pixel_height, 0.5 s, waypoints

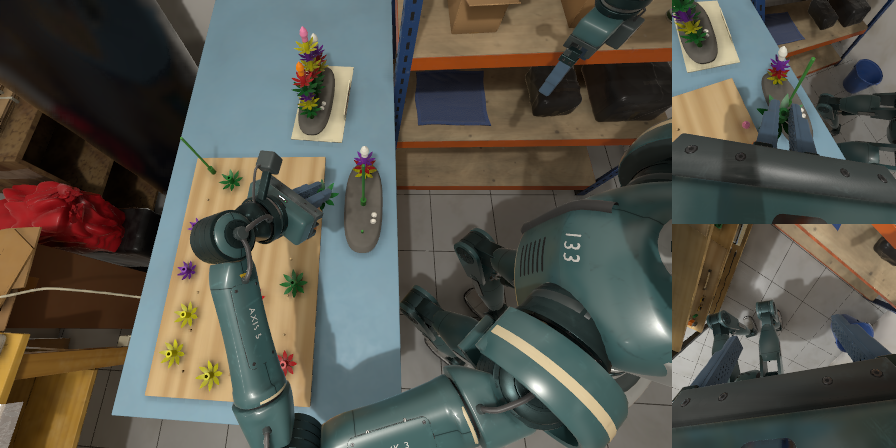R 404 481 472, 0 100 0, 74 0 68, 110. L -70 481 232, 49 64 59, 78 -1 -63, 13. Base. Camera 681, -8 94 33, 100 9 0

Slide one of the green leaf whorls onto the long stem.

R566069200 L343170236500510501487 B500500500
